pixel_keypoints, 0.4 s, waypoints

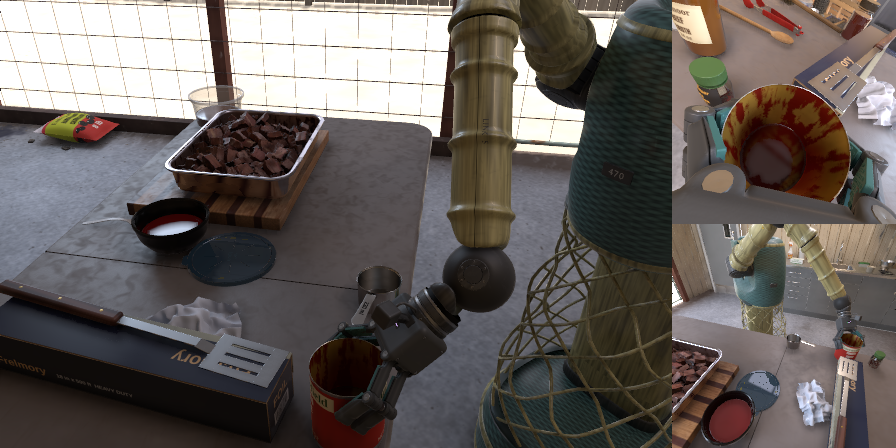R 6 215 728, -73 65 20, -23 -51 83, 100. Camera 1507, -1 -85 -53

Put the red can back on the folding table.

R573659500516803493493691507
